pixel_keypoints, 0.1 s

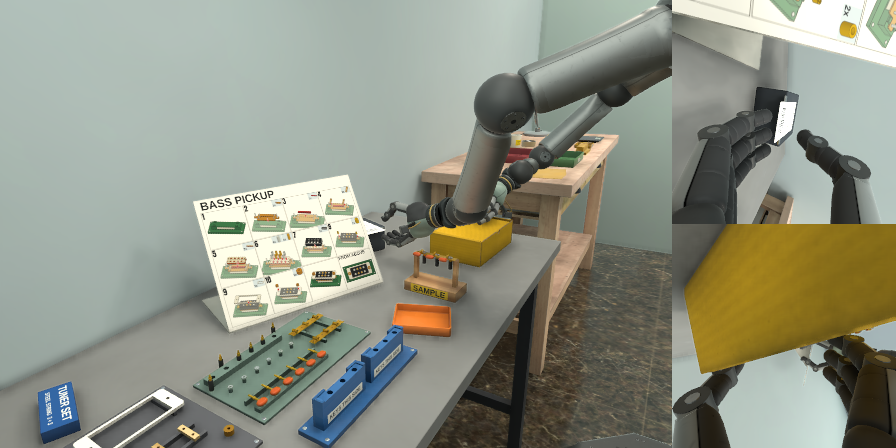R 401 -31 1435, -79 57 -23, 32 6 -94, 92, tips 0 -56 145, 23 56 146, 0 54 147, -23 54 146. L 145 7 1277, -65 17 74, -29 -96 -4, 28, tips 0 24 145, 23 -22 147, 0 -22 146, -23 -22 147. Base. Camera 516, -4 -95 -31

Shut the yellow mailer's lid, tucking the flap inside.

R657453500620485498639488504t500500500i500493501m500500500r500500500 L584499510548497510552518511t500500500i500500500m500500499r500500500 B500500500
